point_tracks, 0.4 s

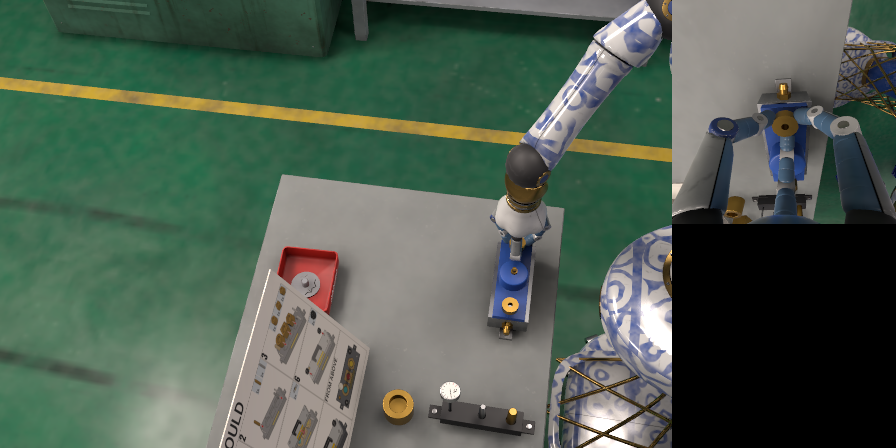R 335 37 1691, 9 52 85, 71 56 -42, 23, tips 0 -19 146, 20 10 146, -12 12 146. Base. Camera 1558, -9 -52 -85
0: (521.0, 207.9, 1.590)
1: (506.6, 236.2, 1.700)
2: (524.7, 249.4, 1.682)
3: (0.000, -0.019, 0.146)
4: (0.020, 0.010, 0.146)
5: (-0.012, 0.012, 0.146)
base: (0.000, 0.000, 0.000)

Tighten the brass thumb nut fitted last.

0: (520.2, 207.1, 1.591)
1: (514.8, 235.1, 1.700)
2: (515.1, 248.0, 1.686)
3: (0.000, -0.006, 0.141)
4: (0.004, 0.003, 0.138)
5: (0.000, -0.002, 0.137)
